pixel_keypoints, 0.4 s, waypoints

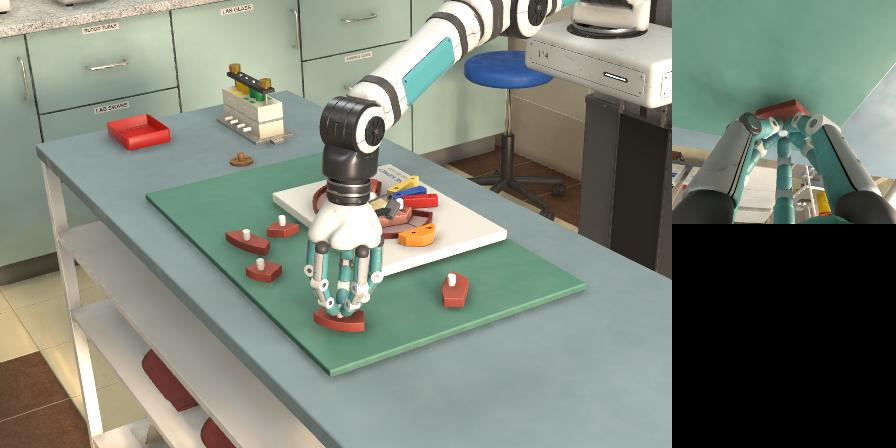R 7 109 1427, -6 95 31, -12 30 -95, 15, tips 0 -16 147, 15 -5 147, 9 12 147, -9 13 147, -15 -5 147. Base. Camera 1586, -4 -91 -42

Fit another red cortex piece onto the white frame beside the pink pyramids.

R510501503505617498504625507t500507497i492502496m494493496r505493496l509503496 B500500500
